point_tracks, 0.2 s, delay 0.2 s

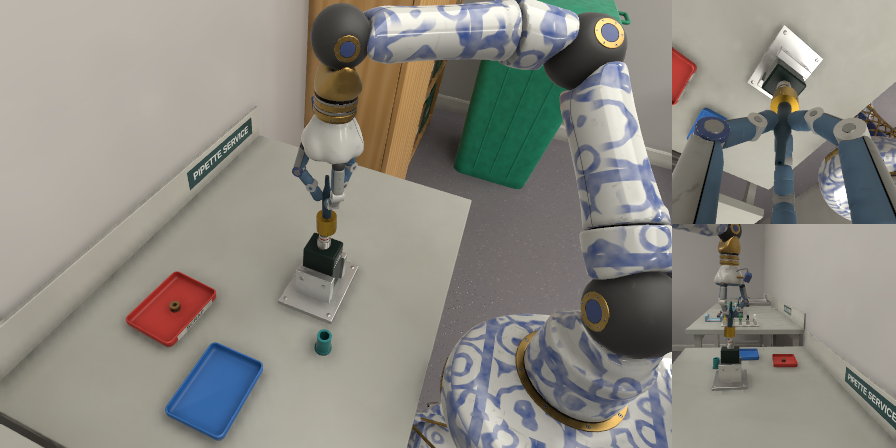R -13 -45 689, -8 72 69, 96 23 -13, 11, tips 0 -15 144, 11 6 144, -11 6 144. Base. Camera 1433, 9 -72 -69
0: (332.2, 130.8, 0.606)
1: (317.6, 193.1, 0.691)
2: (336.0, 197.4, 0.687)
3: (0.000, -0.015, 0.144)
4: (0.011, 0.006, 0.144)
5: (-0.011, 0.006, 0.144)
base: (0.000, 0.000, 0.000)

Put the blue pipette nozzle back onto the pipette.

0: (331.6, 136.8, 0.613)
1: (320.3, 198.5, 0.698)
2: (332.1, 201.3, 0.695)
3: (0.000, -0.007, 0.141)
4: (0.001, 0.001, 0.138)
5: (-0.001, -0.001, 0.139)
